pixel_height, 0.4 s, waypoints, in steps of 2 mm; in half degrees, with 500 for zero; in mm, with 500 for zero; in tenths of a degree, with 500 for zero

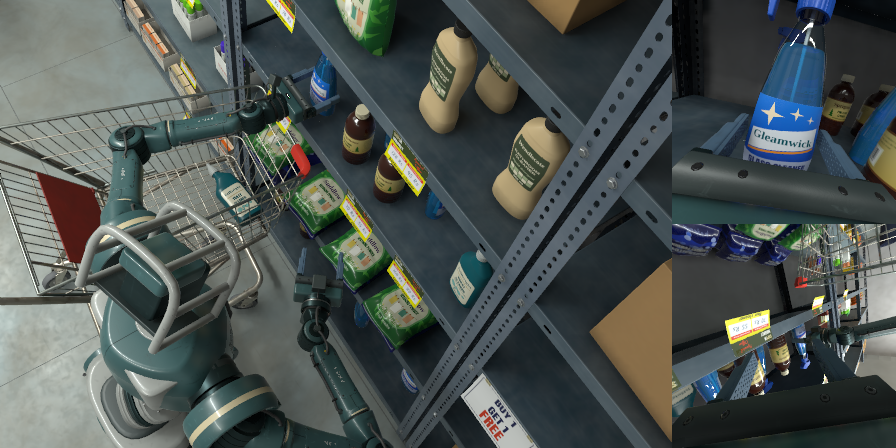R 75 1582 764, 10 9 99, -100 -1 10, 77. L 71 1473 1191, 85 -1 53, 53 1 -85, 94. Base. Camera 2522, 6 88 47, 100 -7 0

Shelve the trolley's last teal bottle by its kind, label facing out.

R321255470 L322085524500500500512 B500500500
